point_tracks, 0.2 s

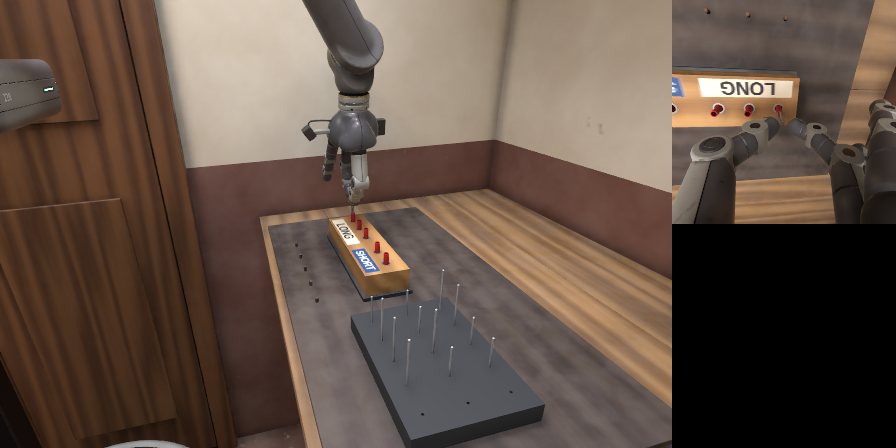R 34 -69 842, 0 86 50, -25 -48 84, 9, tips 0 -17 176, 30 103 173, 0 15 178, -30 98 175. Camera 397, -3 -92 -40
0: (352.1, 135.8, 0.782)
1: (353.0, 193.5, 0.830)
2: (349.2, 187.9, 0.854)
3: (0.000, -0.017, 0.176)
4: (0.030, 0.103, 0.173)
5: (0.000, 0.015, 0.178)
6: (-0.030, 0.098, 0.175)

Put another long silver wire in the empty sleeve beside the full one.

0: (352.1, 135.8, 0.782)
1: (353.3, 193.8, 0.828)
2: (348.9, 187.4, 0.856)
3: (0.000, -0.019, 0.176)
4: (0.030, 0.117, 0.163)
5: (0.000, 0.017, 0.178)
6: (-0.030, 0.118, 0.163)
